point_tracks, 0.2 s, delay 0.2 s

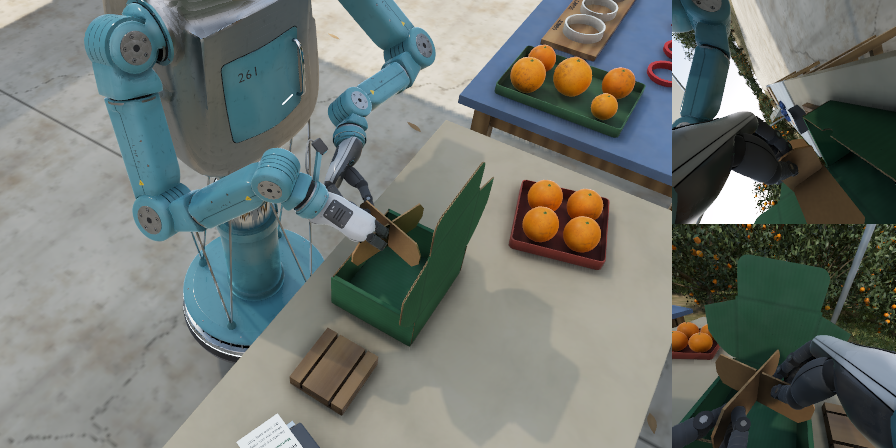R 71 21 1102, 44 32 84, 70 47 -54, 0, tips 15 40 124, 24 54 125, 5 52 125. L 56 -25 1155, 58 76 -27, 79 -47 38, 0, tips 15 -37 125, 24 -53 126, 6 -53 126. Base. Camera 1812, 1 -66 -75
0: (345.8, 212.2, 1.001)
1: (370.5, 231.9, 1.107)
2: (378.7, 237.3, 1.097)
3: (0.015, 0.040, 0.124)
4: (0.024, 0.054, 0.125)
5: (0.005, 0.052, 0.125)
10: (327.4, 162.1, 1.188)
11: (369.0, 206.9, 1.159)
12: (360.5, 211.9, 1.151)
13: (0.015, -0.037, 0.125)
14: (0.024, -0.053, 0.126)
15: (0.006, -0.053, 0.126)
base: (0.000, 0.000, 0.000)

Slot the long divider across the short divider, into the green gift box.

0: (345.9, 212.2, 1.002)
1: (370.5, 231.9, 1.108)
2: (378.7, 237.3, 1.097)
3: (0.014, 0.052, 0.119)
4: (0.023, 0.050, 0.124)
5: (0.006, 0.045, 0.121)
10: (321.9, 149.6, 1.197)
11: (366.0, 192.2, 1.173)
12: (351.9, 200.4, 1.159)
13: (0.015, -0.029, 0.125)
14: (0.023, -0.063, 0.125)
15: (0.006, -0.064, 0.126)
